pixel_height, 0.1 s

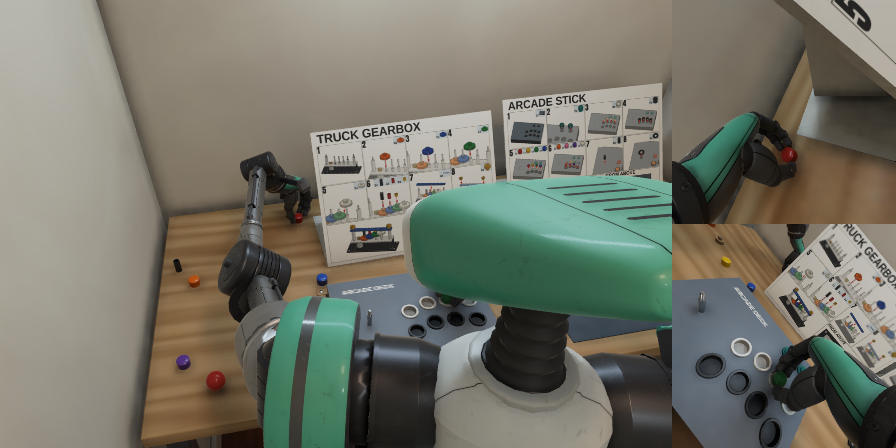R 202 722 666, 0 100 1, -51 -1 86, 19, tips 14 29 124, 24 63 125, 6 62 124, -10 43 56, -22 42 51. L -114 769 988, -1 100 0, -50 -1 -86, 24, tips 15 -28 125, 24 -67 126, 6 -67 126, -10 -40 66, -21 -39 59. Base. Camera 789, -1 63 78, 100 2 0

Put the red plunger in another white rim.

R447294066500500500503t500499499i500503499m500503500r500500500l500500500 L297214021500500500491t500497499i500502499m500502499r500500500l500500500
